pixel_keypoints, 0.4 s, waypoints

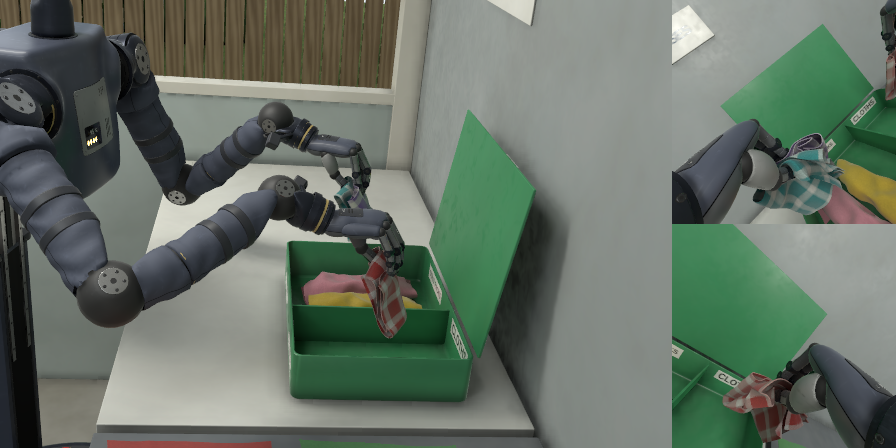R 91 67 1388, 46 82 35, 89 -42 -17, 0, tips 15 36 125, 23 51 126, 4 51 127, -13 47 121, -28 49 109. L 44 -71 1689, 41 88 24, -87 31 38, 3, tips 16 -33 126, 22 -52 126, 3 -51 126, -13 -49 122, -28 -49 110. Base. Camera 832, 8 -92 -39

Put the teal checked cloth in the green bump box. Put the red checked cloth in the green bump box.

R570492533592578535603571536t502522492i497489495m501491495r500500500l500501500 L496369500516449499524445501t501475491i498513495m501506497r500501499l500499500 B500500500
